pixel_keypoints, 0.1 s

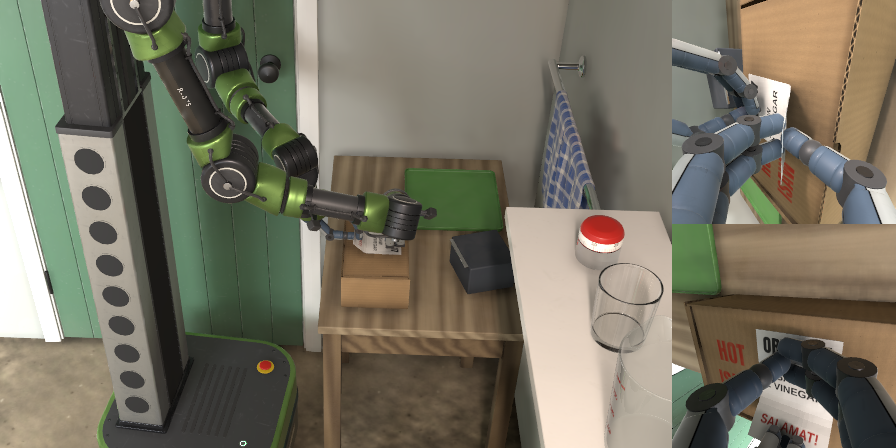R 126 27 2002, 1 46 89, 4 89 -46, 0, tips 0 -4 144, 12 4 146, -12 6 146. L 42 21 2000, 77 53 36, -64 56 53, 0, tips 0 6 144, 12 -8 145, -12 -6 146. Base. Camera 1357, 0 -79 -61

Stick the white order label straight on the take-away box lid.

R557486506555518506555530506t500501500i500499499m500500500 L476469500514517501522508499t500495498i500507497m500510495 B500500500
